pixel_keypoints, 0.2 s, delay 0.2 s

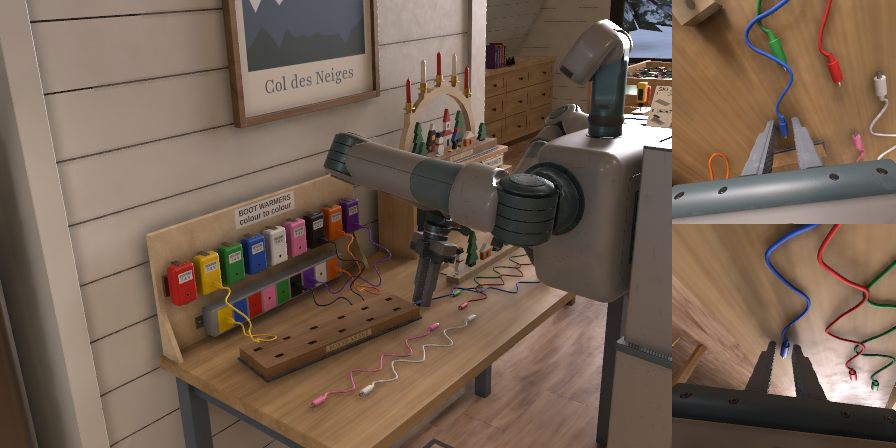R 579 140 1869, 51 74 43, -32 -29 90, 26. L 222 196 1767, -18 96 19, 49 26 -83, 26. Base. Camera 784, -5 -94 -32

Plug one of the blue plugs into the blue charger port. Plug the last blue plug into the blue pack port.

R692528500711577507707574494 L594546500587614507582609494
